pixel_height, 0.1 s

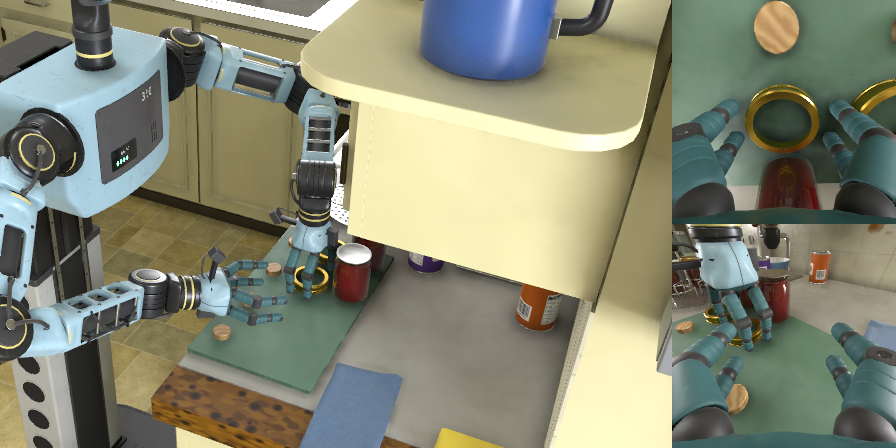R -58 962 1205, 91 20 37, 38 0 -93, 89, tips 19 -53 132, 19 52 131, -19 53 131, -19 -52 131. L 19 1014 1323, 1 100 0, 43 0 90, 84, tips 18 50 131, 19 -50 131, -19 -50 131, -19 50 131. Base. Camera 1041, 4 56 83, 100 -7 0

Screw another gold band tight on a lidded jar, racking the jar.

R267290079500500500501t500499500i500500500m500500500r500500500 L310275026500500500501i500500500m500500500r500500500 B500500500
